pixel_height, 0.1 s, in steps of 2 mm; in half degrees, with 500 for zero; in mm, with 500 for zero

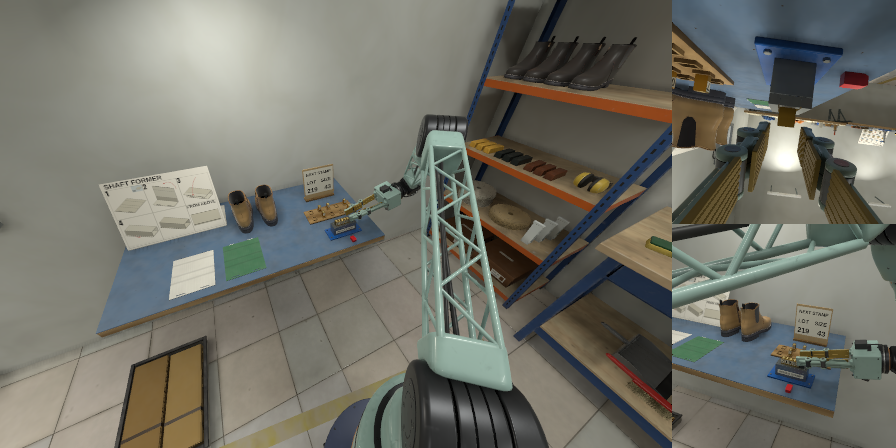R 75 664 840, -88 23 -41, 42 -1 -91, 36. Camera 1600, 0 66 76, 100 0 0

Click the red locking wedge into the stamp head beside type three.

R351209479495502489500
